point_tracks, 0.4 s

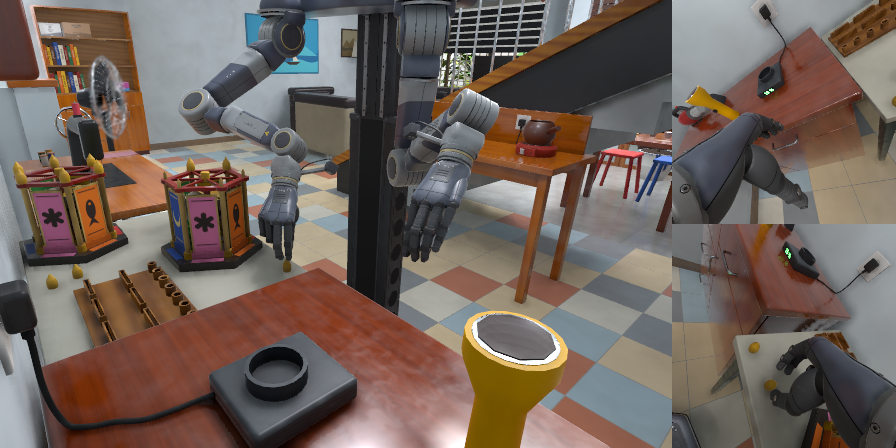R -109 57 906, -2 93 37, -12 37 -92, 30, tips 15 24 124, 24 69 126, 6 70 125, -10 40 66, -21 39 59. L 157 28 716, -1 93 37, 60 -29 74, 96, tips 15 12 123, 21 -106 124, 4 -106 125, -13 -107 122, -28 -104 102. Base. Camera 1181, 1 -93 -37
0: (284.5, 197.3, 0.861)
1: (288.6, 244.1, 0.929)
2: (283.4, 253.7, 0.882)
3: (0.015, 0.024, 0.124)
4: (0.024, 0.069, 0.126)
5: (0.006, 0.070, 0.125)
6: (-0.010, 0.040, 0.066)
7: (-0.021, 0.039, 0.059)
10: (431.0, 172.2, 0.671)
11: (438.1, 228.9, 0.759)
12: (408.9, 250.1, 0.672)
13: (0.015, 0.012, 0.123)
14: (0.021, -0.106, 0.124)
15: (0.004, -0.106, 0.125)
16: (-0.013, -0.107, 0.122)
17: (-0.028, -0.104, 0.102)
base: (0.000, 0.000, 0.000)

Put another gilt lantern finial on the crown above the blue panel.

0: (284.7, 210.5, 0.873)
1: (288.3, 257.3, 0.934)
2: (284.7, 264.3, 0.901)
3: (0.015, 0.032, 0.125)
4: (0.024, 0.058, 0.126)
5: (0.006, 0.061, 0.126)
10: (431.0, 172.2, 0.671)
11: (438.1, 228.9, 0.759)
12: (409.0, 250.1, 0.672)
